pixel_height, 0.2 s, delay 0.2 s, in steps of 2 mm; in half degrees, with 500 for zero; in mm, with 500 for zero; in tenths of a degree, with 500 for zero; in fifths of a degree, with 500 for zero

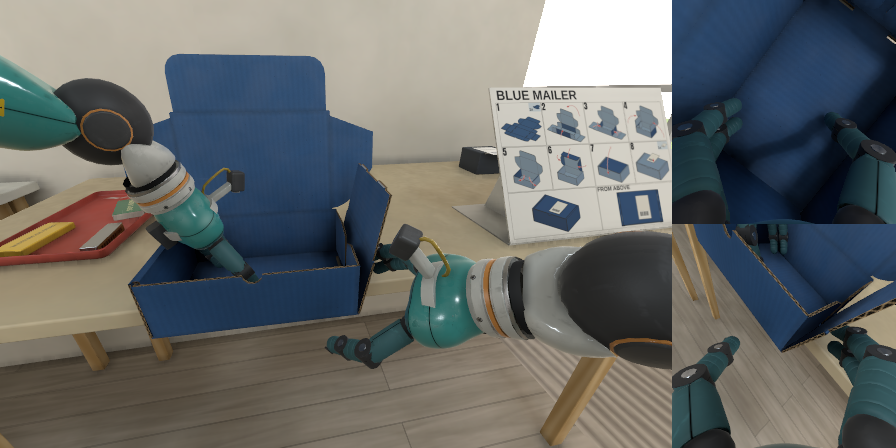R 29 227 260, -62 52 58, 45 -38 81, 100, tips 0 -59 146, 12 58 147, -12 58 147. L -142 239 334, 27 91 31, 69 4 -72, 92, tips 0 55 145, 12 -54 147, -12 -56 146. Base. Head -11 26. Camera 1061, 0 44 90, 100 0 0

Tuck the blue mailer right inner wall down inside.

R351294418502498497501t500500500i500500500m500500500 L237281401498500500485t500496501i500500500m500499502 B500500500
